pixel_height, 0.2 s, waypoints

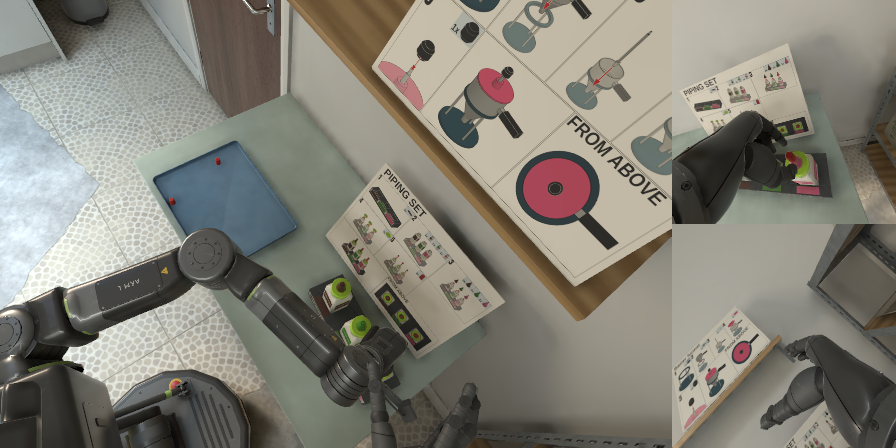R 171 514 42, 21 -11 97, 94 -26 -23, 96, tips 15 -12 123, 21 106 124, 4 106 125, -13 107 122, -28 104 102. L 220 856 106, 18 97 -15, -63 0 -77, 18, tips 15 -24 125, 15 -70 126, 7 -44 74, -10 -40 66, -22 -39 60. Base. Camera 1067, 11 89 44, 99 -13 0

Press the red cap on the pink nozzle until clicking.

R419381553500500500500 L387364197499500499499t500500500i500500500m500500500r500500498l500500500 B500500500
